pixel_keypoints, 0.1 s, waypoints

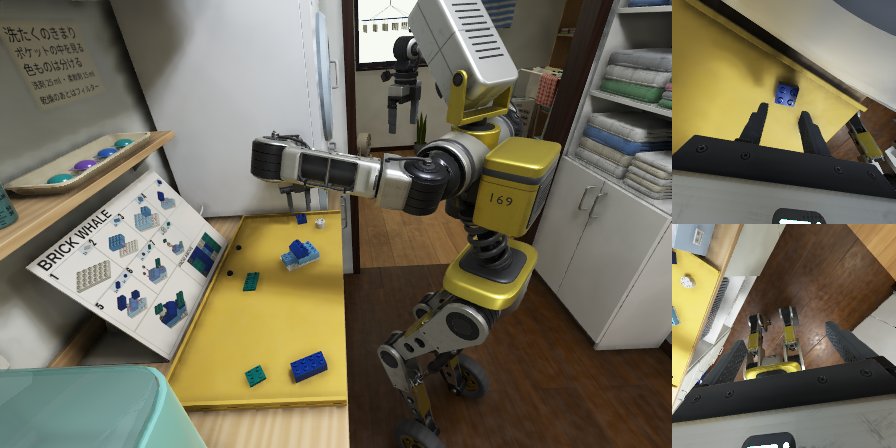R 210 -311 991, 6 84 54, 67 -43 61, 110. L -116 -51 1031, 6 85 53, 96 -20 21, 44. Base. Camera 571, -6 -84 -53

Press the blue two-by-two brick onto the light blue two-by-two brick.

R568289500 L459428513475475513453482512 B500500500
